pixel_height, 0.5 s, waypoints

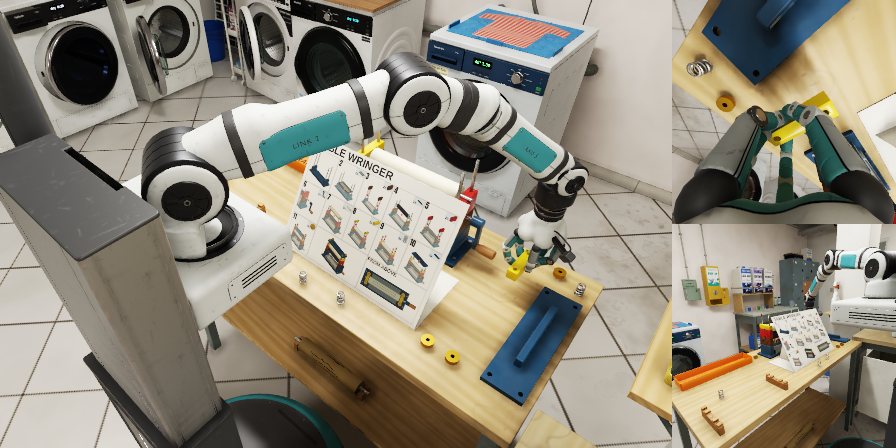R 438 802 760, 0 100 0, -71 0 70, 33, tips 0 -5 144, 10 -5 148, 18 30 147, -17 30 147, -10 -5 149. Base. Camera 879, 0 67 75, 100 1 0

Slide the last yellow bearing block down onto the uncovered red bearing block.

R508271067500502500485t500512492i476509482m487477489r511476488l525509481 B500500500
